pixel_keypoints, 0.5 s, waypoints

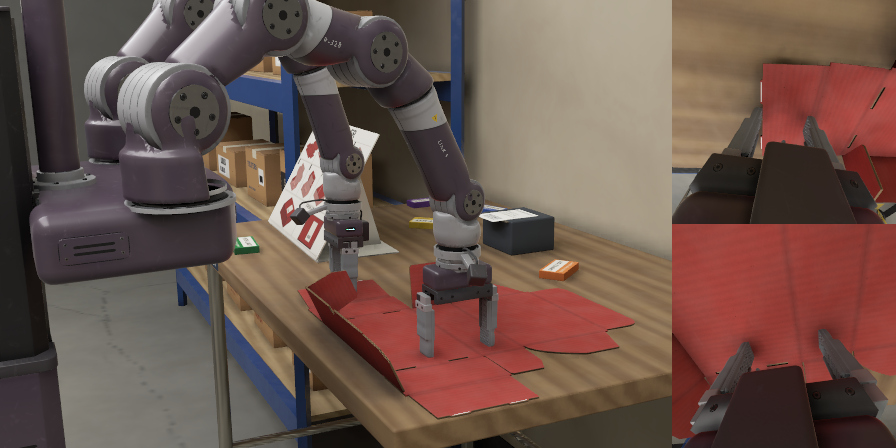R 186 181 1318, 3 97 22, 93 -11 35, 94. L 14 108 1602, 1 99 16, 28 15 -95, 61. Base. Camera 494, -3 -97 -23

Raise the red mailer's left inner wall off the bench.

R617577502585698502649679503 L512461476519565477506553475 B500500500
